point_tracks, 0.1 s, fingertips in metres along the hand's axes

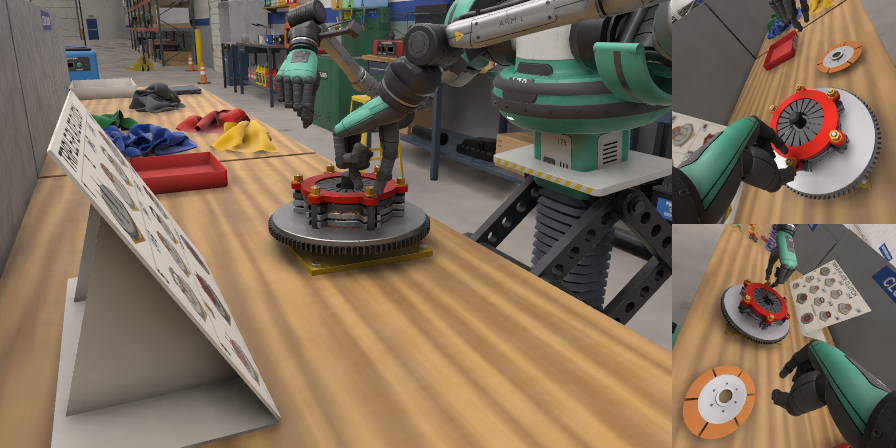R -57 -208 1149, 1 95 32, -14 32 -94, 10, tips 15 29 125, 15 64 126, 6 44 75, -10 40 66, -22 39 59. L 47 -60 844, 0 95 32, 79 19 -58, 10, tips 15 -29 125, 15 -64 125, 6 -44 74, -10 -40 66, -22 -40 59. Base. Camera 342, -1 -95 -32
0: (304.7, 55.8, 1.110)
1: (307.7, 117.4, 1.162)
2: (305.0, 119.7, 1.135)
3 thumb: (0.015, 0.029, 0.125)
4 index: (0.015, 0.064, 0.126)
5 middle: (0.006, 0.044, 0.075)
6 ring: (-0.010, 0.040, 0.066)
7 little: (-0.022, 0.039, 0.059)
10: (368.6, 98.6, 0.805)
11: (375.9, 183.6, 0.835)
12: (359.1, 180.5, 0.853)
13 thumb: (0.015, -0.029, 0.125)
14 index: (0.015, -0.064, 0.125)
15 middle: (0.006, -0.044, 0.074)
16 ring: (-0.010, -0.040, 0.066)
17 little: (-0.022, -0.040, 0.059)
base: (0.000, 0.000, 0.000)

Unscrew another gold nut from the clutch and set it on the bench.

0: (304.4, 55.9, 1.109)
1: (307.5, 117.5, 1.162)
2: (304.8, 119.8, 1.134)
3 thumb: (0.015, 0.030, 0.125)
5 middle: (0.006, 0.043, 0.075)
6 ring: (-0.010, 0.040, 0.067)
7 little: (-0.021, 0.039, 0.060)
10: (367.4, 99.9, 0.803)
11: (372.5, 185.5, 0.831)
12: (361.0, 181.1, 0.855)
13 thumb: (0.015, -0.030, 0.124)
15 middle: (0.006, -0.044, 0.073)
